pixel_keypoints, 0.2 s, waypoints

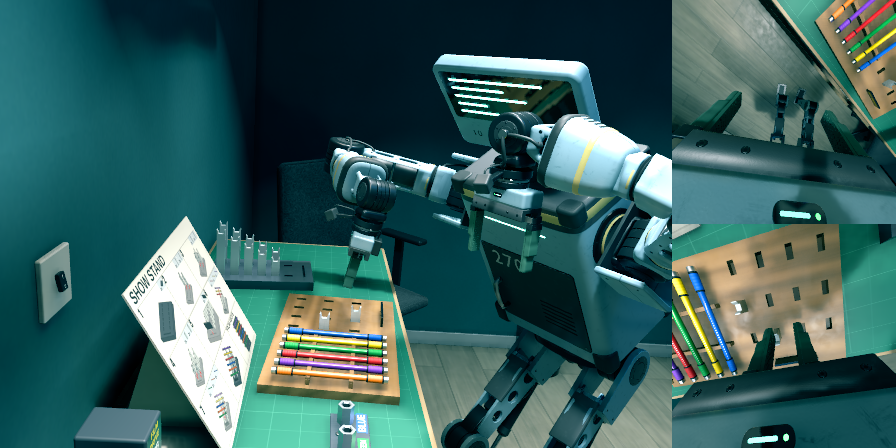R 30 128 1385, -28 92 27, 5 -26 96, 26. L 281 52 1044, -6 96 27, -52 -26 81, 110. Base. Camera 601, 6 -96 -27

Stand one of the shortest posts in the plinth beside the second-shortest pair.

R533525490518603490518591491 L671442500 B500500500
